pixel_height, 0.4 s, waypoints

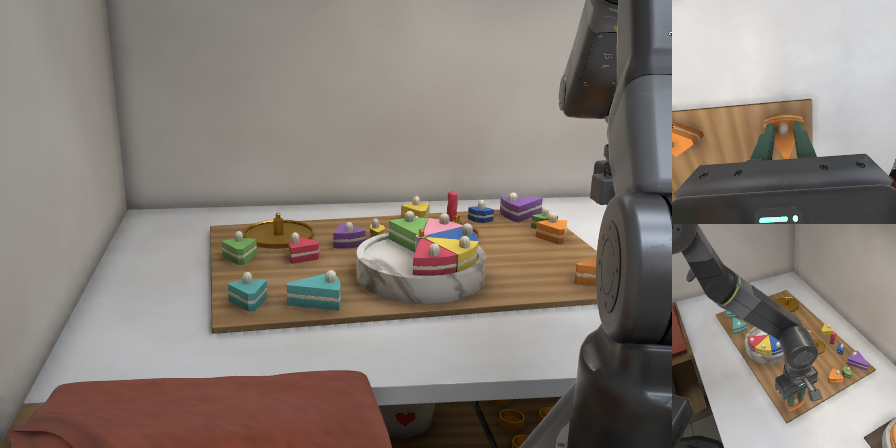R 397 408 1005, 0 100 0, 16 0 -99, 26. Base. Camera 462, 0 34 94, 100 0 0

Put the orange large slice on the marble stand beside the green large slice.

R617251054500500500474 B500500500
